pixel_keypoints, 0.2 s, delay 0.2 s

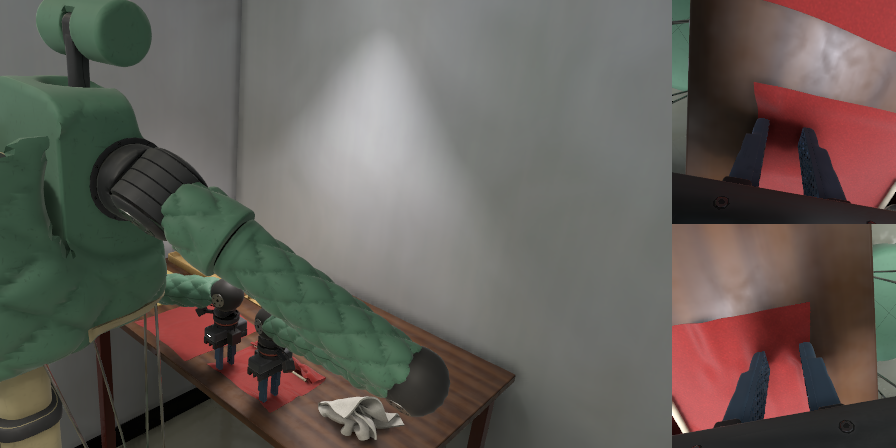R -171 431 1469, -9 93 35, -66 21 -72, 28. L -304 378 1580, -9 93 35, 66 -21 72, 28. Base. Camera 957, 9 -93 -35

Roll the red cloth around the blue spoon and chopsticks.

R434693500438747500424758499 L390649500 B500500500
